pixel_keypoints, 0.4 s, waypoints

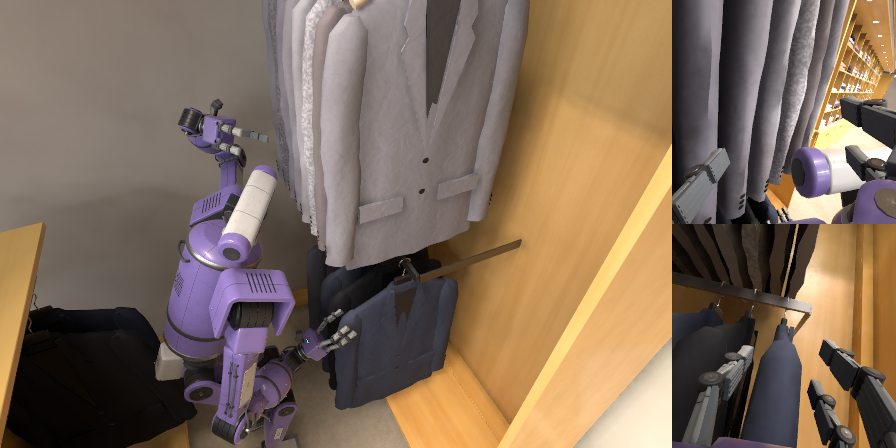R 25 355 1456, 78 -61 -12, 37 61 -70, 77. L -243 -249 1221, 89 32 -32, -41 24 -88, 128. Camera 2100, -4 -75 -66

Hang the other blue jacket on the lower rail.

R472679447495632454506669446 L387361500404378501432373500
